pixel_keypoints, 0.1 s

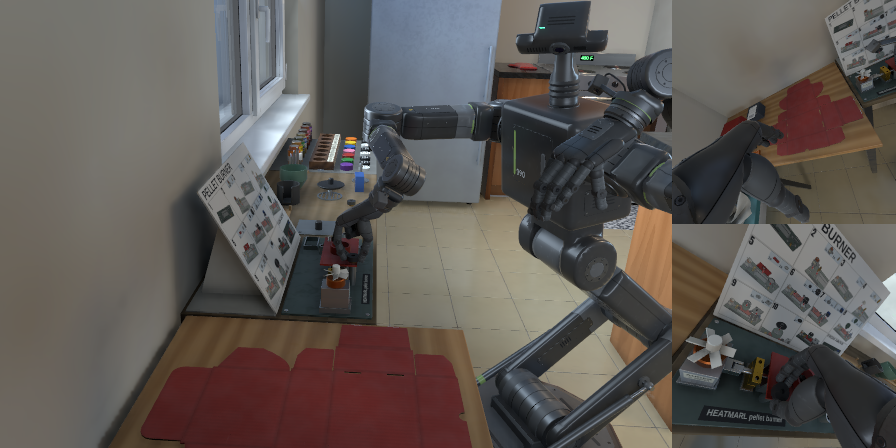R 36 69 1346, -2 93 36, -93 -15 33, 24, tips 15 25 125, 22 64 126, 5 64 126, -10 43 56, -22 42 51. L 357 -28 916, -2 93 36, 96 -8 27, 96, tips 15 12 123, 21 -106 124, 4 -106 125, -13 -107 122, -28 -104 102. Base. Camera 630, 2 -93 -36

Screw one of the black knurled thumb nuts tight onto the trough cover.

R516469500526545506504544494t500496499i500506500m501505500r500499502l501499501 L743356500762467500698476500 B500500500
